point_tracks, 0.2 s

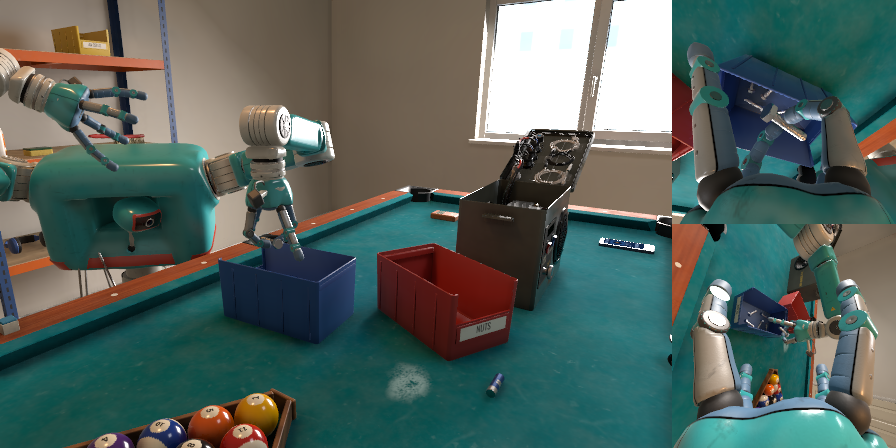R -382 -172 821, 82 34 45, 51 -8 -86, 126, tips 0 -73 123, 72 0 123, 0 72 123, -72 0 123. L -115 41 812, 1 97 26, -77 17 -61, 6, tips 0 9 111, 86 0 117, 0 -10 111, -87 0 116. Camera 433, 0 -96 -27
0: (53.0, 98.5, 0.766)
1: (121.9, 138.9, 0.883)
2: (130.3, 117.7, 0.758)
3: (0.000, -0.073, 0.123)
4: (0.072, 0.000, 0.123)
5: (0.000, 0.072, 0.123)
6: (-0.072, 0.000, 0.123)
10: (267.6, 179.8, 0.781)
11: (264.9, 247.0, 0.804)
12: (277.2, 244.1, 0.820)
13: (0.000, 0.009, 0.111)
14: (0.086, 0.000, 0.117)
15: (0.000, -0.010, 0.111)
16: (-0.087, 0.000, 0.116)

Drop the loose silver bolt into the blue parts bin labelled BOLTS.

0: (53.1, 98.4, 0.767)
1: (122.0, 138.9, 0.884)
2: (130.4, 117.7, 0.758)
10: (274.0, 176.6, 0.807)
11: (273.0, 241.5, 0.833)
12: (281.1, 238.9, 0.847)
13: (0.000, 0.006, 0.109)
15: (0.000, -0.004, 0.108)
